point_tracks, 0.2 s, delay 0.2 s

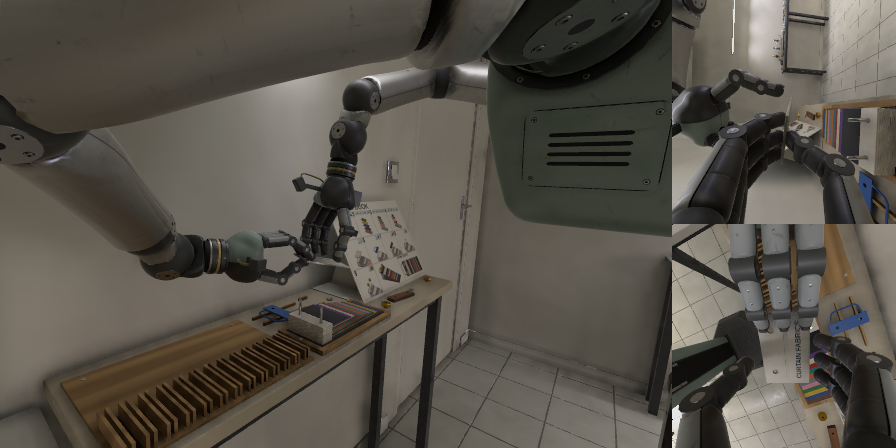R -20 52 674, -19 98 -2, -54 -9 84, 68, tips 0 -44 145, 23 42 146, 0 42 146, -23 42 146. L -68 65 649, 84 7 53, -13 99 8, 0, tips 0 9 144, 23 -5 146, 0 -6 146, -23 -7 146. Base. Camera 1166, 5 -99 -14
0: (336.4, 190.5, 0.675)
1: (336.9, 252.4, 0.637)
2: (314.4, 245.5, 0.711)
3: (0.000, -0.044, 0.145)
4: (0.023, 0.042, 0.146)
5: (0.000, 0.042, 0.146)
6: (-0.023, 0.042, 0.146)
10: (238.5, 255.6, 0.585)
11: (299.5, 261.7, 0.649)
12: (300.7, 251.6, 0.648)
13: (0.000, 0.009, 0.144)
14: (0.023, -0.005, 0.146)
15: (0.000, -0.006, 0.146)
16: (-0.023, -0.007, 0.146)
base: (0.000, 0.000, 0.000)

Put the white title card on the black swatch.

0: (333.7, 206.1, 0.677)
1: (331.1, 268.0, 0.642)
2: (311.9, 260.3, 0.708)
3: (0.000, -0.039, 0.145)
4: (0.023, 0.037, 0.146)
5: (0.000, 0.037, 0.146)
6: (-0.023, 0.037, 0.146)
10: (238.3, 255.7, 0.585)
11: (299.3, 261.8, 0.650)
12: (300.6, 251.5, 0.648)
13: (0.000, -0.012, 0.131)
14: (0.023, 0.007, 0.141)
15: (0.000, 0.007, 0.140)
16: (-0.023, 0.004, 0.141)
